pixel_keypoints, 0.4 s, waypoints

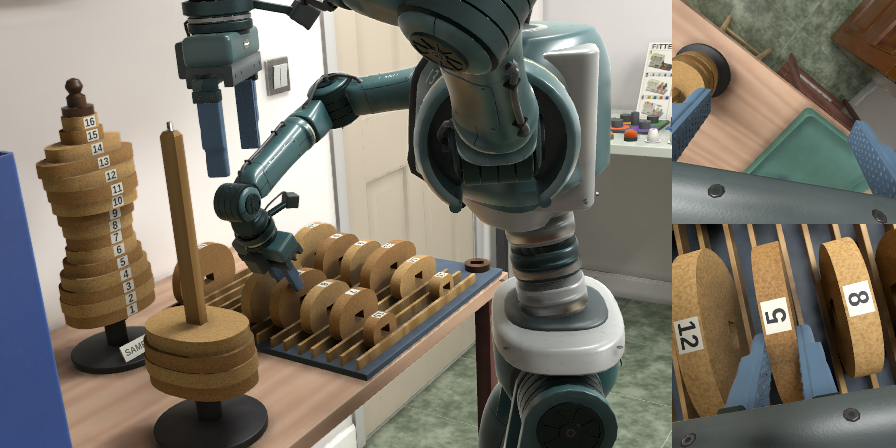R -82 104 1497, 38 67 65, 80 12 -59, 21. L -104 -76 865, 8 95 31, -16 32 -94, 110. Base. Camera 654, -8 -95 -31

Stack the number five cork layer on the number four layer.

R439402433436487429446492441 B500500500
